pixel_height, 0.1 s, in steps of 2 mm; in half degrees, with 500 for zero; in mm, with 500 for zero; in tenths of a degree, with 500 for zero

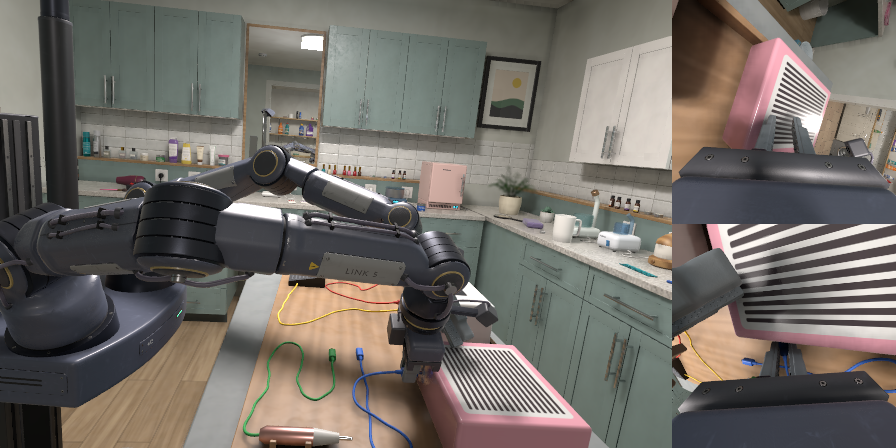R 145 349 620, 0 91 41, 3 41 -91, 12. L 227 294 641, 40 69 -60, 24 -71 -66, 23. Base. Camera 1249, 1 19 98, 100 -8 0

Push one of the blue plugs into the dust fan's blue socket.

R413369450500500500489 L458340473501500500501 B500500500
